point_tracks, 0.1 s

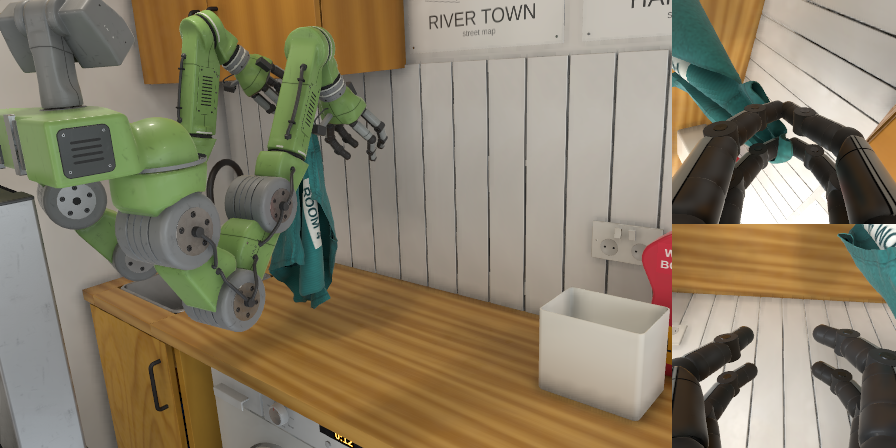R 56 -159 1283, 41 65 64, -78 -11 62, 49, tips 18 -33 147, 18 33 147, -18 33 147, -18 -33 147. L -100 -273 1389, 69 47 55, 17 -85 51, 0, tips 18 3 147, 18 -6 149, -18 -5 148, -18 10 148. Base. Camera 1567, -8 -96 -27
0: (338.2, 103.4, 1.206)
1: (375.0, 148.1, 1.261)
2: (348.5, 147.0, 1.304)
3: (0.018, -0.033, 0.147)
4: (0.018, 0.033, 0.147)
5: (-0.018, 0.033, 0.147)
6: (-0.018, -0.033, 0.147)
10: (250.8, 71.3, 1.322)
11: (292.0, 99.9, 1.394)
12: (290.2, 106.5, 1.383)
13: (0.018, 0.003, 0.147)
14: (0.018, -0.006, 0.149)
15: (-0.018, -0.005, 0.148)
16: (-0.018, 0.010, 0.148)
base: (0.000, 0.000, 0.000)

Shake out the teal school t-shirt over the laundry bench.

0: (338.2, 103.3, 1.206)
1: (375.0, 148.1, 1.261)
2: (348.5, 147.0, 1.304)
4: (0.018, 0.032, 0.147)
5: (-0.018, 0.034, 0.147)
10: (250.8, 71.2, 1.322)
11: (292.0, 99.8, 1.394)
12: (290.2, 106.5, 1.383)
13: (0.018, -0.024, 0.131)
14: (0.018, 0.034, 0.121)
15: (-0.018, 0.032, 0.121)
16: (-0.018, -0.028, 0.123)
